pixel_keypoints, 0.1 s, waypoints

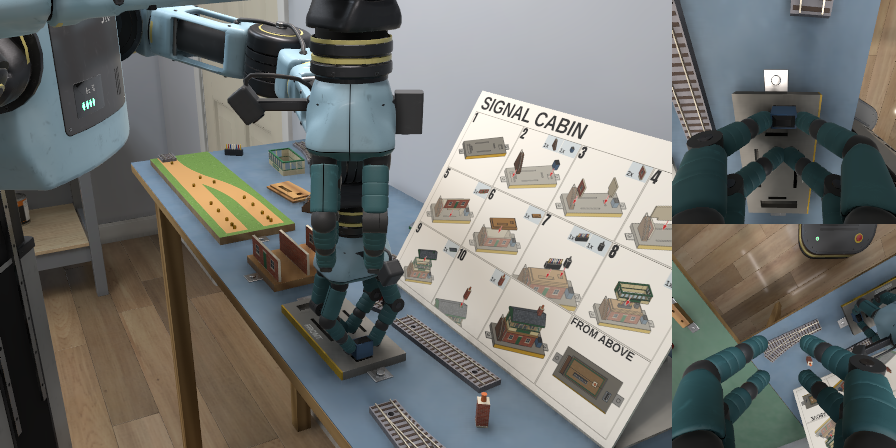R 12 15 539, 0 93 38, 5 -38 92, 27, tips 19 -22 131, 19 22 131, -19 22 131, -19 -22 131. L 21 127 787, 2 92 39, -89 19 -41, 17, tips 19 16 130, 19 -17 131, -19 -6 130, -19 6 130. Base. Camera 1310, -1 -93 -38

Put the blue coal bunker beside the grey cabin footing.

R514306501513543505514511497t500500499i500500500m500500500r500500500 L516523502509664506525657498t500492497i500512495m500510495r500490495 B500500499
